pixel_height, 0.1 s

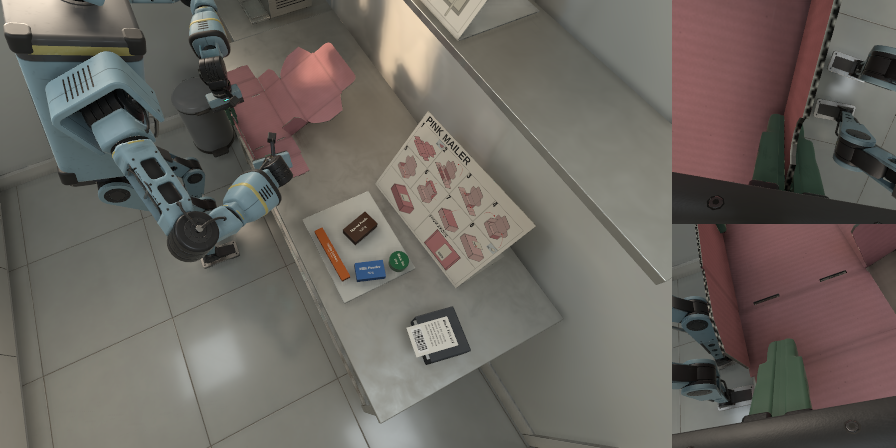R -220 1012 727, -27 66 70, 94 1 35, 0. L -367 1047 915, 8 99 -13, -88 1 -47, 3. Base. Camera 1071, 0 90 43, 100 0 0

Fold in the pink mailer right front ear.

R256164053496493499501 L233120024500500501498 B500500500
